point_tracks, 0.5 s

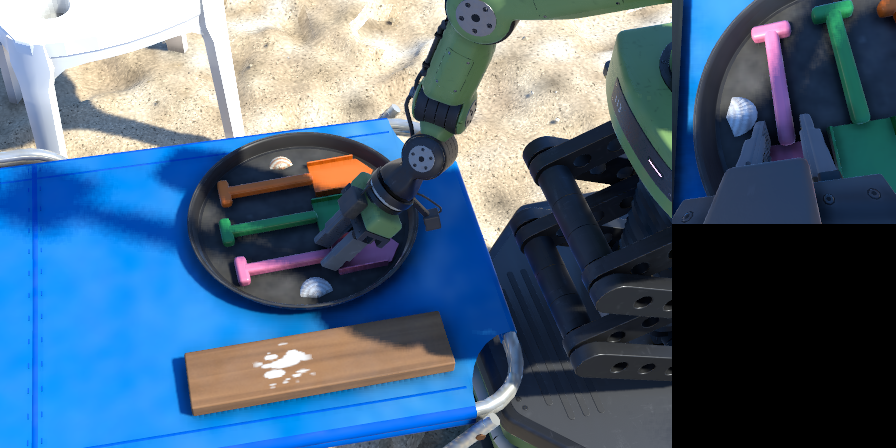R -10 38 1567, -62 61 49, -23 -74 63, 34. Camera 1544, 0 -65 -76
0: (380.8, 198.3, 1.508)
1: (332.8, 263.1, 1.551)
2: (324.4, 235.4, 1.584)

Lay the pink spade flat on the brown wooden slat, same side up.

0: (380.8, 197.9, 1.508)
1: (330.1, 253.8, 1.561)
2: (327.0, 243.5, 1.574)
